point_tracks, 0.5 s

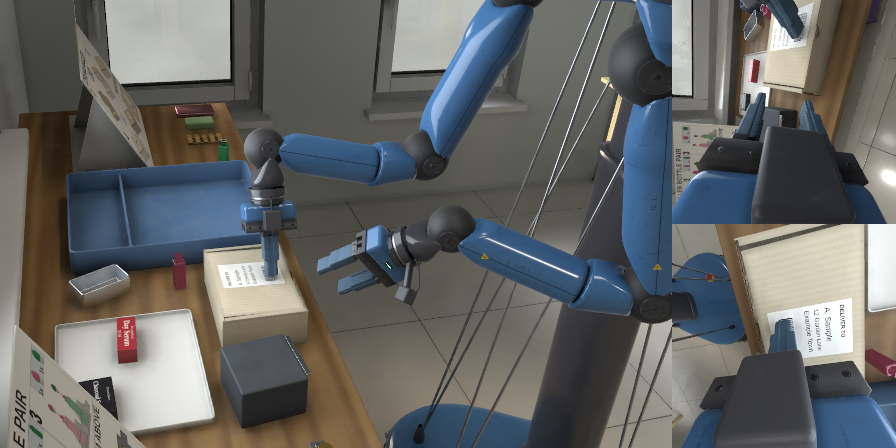R -121 82 1482, 4 98 17, -96 8 -27, 0. L -1 87 1347, -82 36 45, 57 60 56, 50. Base. Camera 925, 7 -86 -51
0: (266.8, 203.3, 1.462)
1: (275.4, 266.5, 1.485)
2: (264.9, 267.5, 1.479)
10: (394.5, 250.4, 1.293)
11: (345.8, 286.1, 1.366)
12: (322.1, 262.7, 1.327)
base: (0.000, 0.000, 0.000)

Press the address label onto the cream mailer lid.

0: (272.2, 166.5, 1.479)
1: (283.3, 230.8, 1.493)
2: (259.3, 230.6, 1.486)
10: (393.9, 250.5, 1.293)
11: (345.3, 286.3, 1.366)
12: (321.6, 262.9, 1.327)
